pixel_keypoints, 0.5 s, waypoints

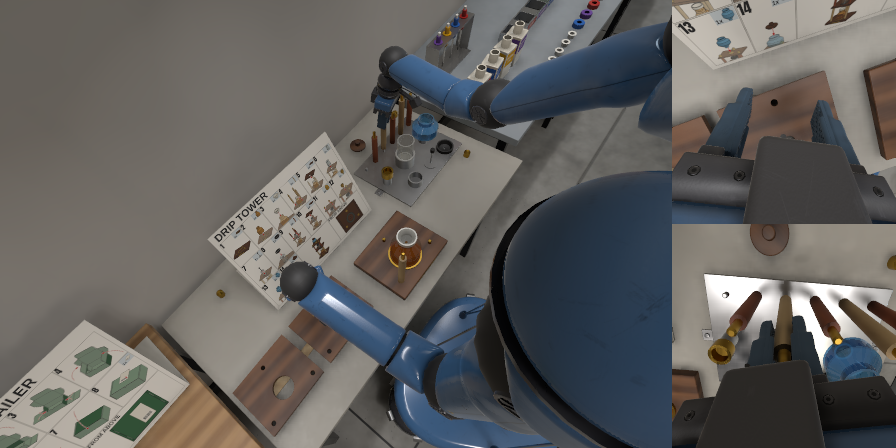R 149 -321 1145, 0 44 90, 41 -82 41, 18. L -70 152 917, 0 19 98, 93 -36 7, 61. Base. Camera 988, -12 -49 -86

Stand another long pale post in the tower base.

R551270412545324423547316418 L468586500486580500457598499 B500500500
